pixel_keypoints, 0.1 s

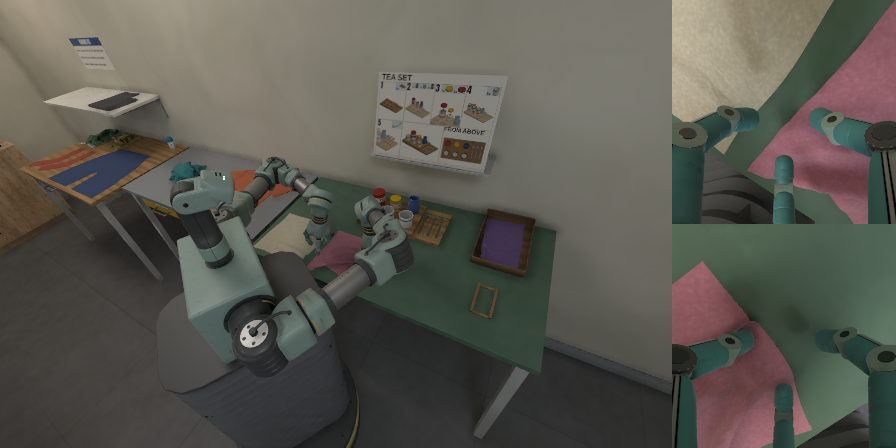R 152 149 1126, 19 83 53, -19 56 -81, 58, tips 0 -37 146, 32 18 147, -32 18 146. L -73 87 1205, -9 70 71, 85 -32 42, 48, tips 0 32 147, 28 -16 146, -28 -16 147. Base. Camera 892, -13 -74 -66

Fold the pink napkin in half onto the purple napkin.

R535518500540547503539569494t500496501i500501500m500500500 L485495510492523507475531507t500504500i503498500m496498500 B500500500
